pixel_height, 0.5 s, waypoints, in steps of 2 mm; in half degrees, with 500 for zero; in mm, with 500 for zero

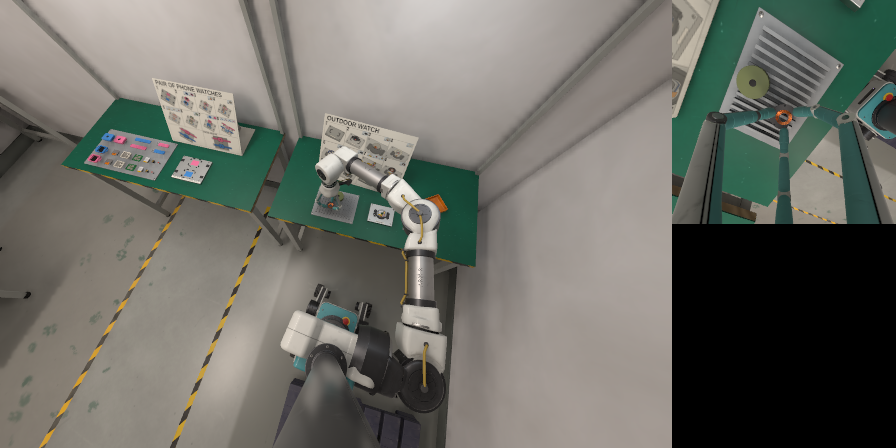R -27 958 466, 0 100 1, -26 0 -97, 31, tips 0 -21 199, 19 11 200, -19 11 200. Camera 1764, 0 93 36, 100 0 0

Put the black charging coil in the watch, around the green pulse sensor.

R372208406500502500485t500505499i491495498m510495497
